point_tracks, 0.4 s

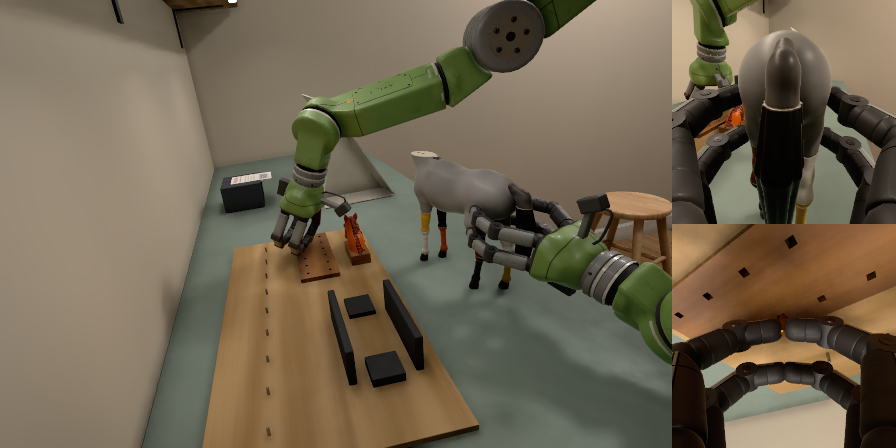R -86 47 787, -23 84 48, -35 39 -85, 0, tips 18 -8 130, 18 8 130, -18 6 129, -18 -6 129. L 230 -11 572, -50 -44 74, 86 -28 42, 58, tips 19 37 146, 18 -36 146, -18 -35 146, -18 36 146. Base. Camera 359, -12 -92 -38
0: (303.9, 193.6, 0.729)
1: (294.4, 244.2, 0.795)
2: (290.0, 248.7, 0.778)
3: (0.018, -0.008, 0.130)
4: (0.018, 0.008, 0.130)
5: (-0.018, 0.006, 0.129)
6: (-0.018, -0.006, 0.129)
10: (571.7, 257.4, 0.482)
11: (511.4, 208.4, 0.588)
12: (474.1, 223.0, 0.555)
13: (0.019, 0.037, 0.146)
14: (0.018, -0.036, 0.146)
15: (-0.018, -0.035, 0.146)
16: (-0.018, 0.036, 0.146)
base: (0.000, 0.000, 0.000)

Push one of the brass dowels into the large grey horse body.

0: (302.8, 188.0, 0.724)
1: (293.4, 239.3, 0.791)
2: (288.9, 243.7, 0.774)
3: (0.018, 0.001, 0.125)
4: (0.018, -0.005, 0.122)
5: (-0.018, -0.006, 0.121)
6: (-0.018, 0.006, 0.121)
10: (571.4, 257.0, 0.483)
11: (507.7, 210.1, 0.585)
12: (477.7, 221.8, 0.559)
13: (0.018, 0.008, 0.137)
14: (0.018, 0.005, 0.130)
15: (-0.018, 0.007, 0.130)
16: (-0.018, -0.008, 0.130)
